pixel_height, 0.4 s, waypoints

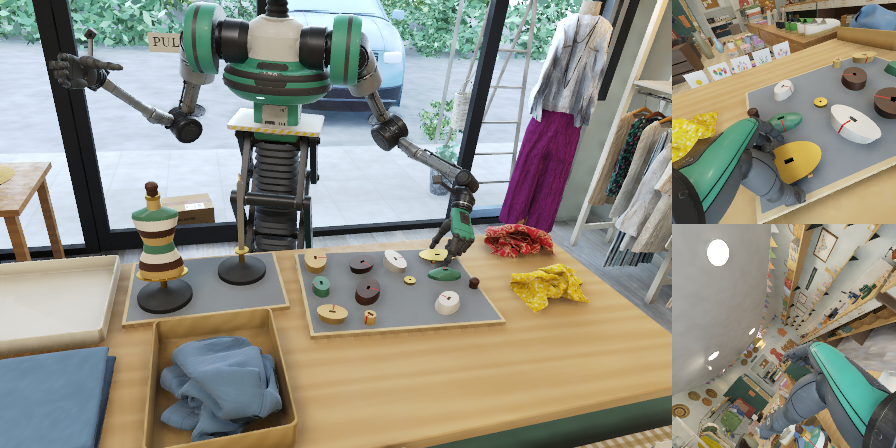R -529 221 1078, 79 -17 -58, -61 -22 -76, 96, tips 15 -12 123, 21 106 124, 4 106 125, -13 107 122, -28 104 102. L 338 671 1096, -40 91 -8, -19 0 98, 54, tips 16 1 125, 15 -93 125, 6 -44 74, -10 -41 66, -22 -39 60. Base. Camera 697, 3 48 88, 100 -7 0

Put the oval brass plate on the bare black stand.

R091063476 L439252028500500500468t499480499i499521500m500500501r500500499l500501500 B500500500
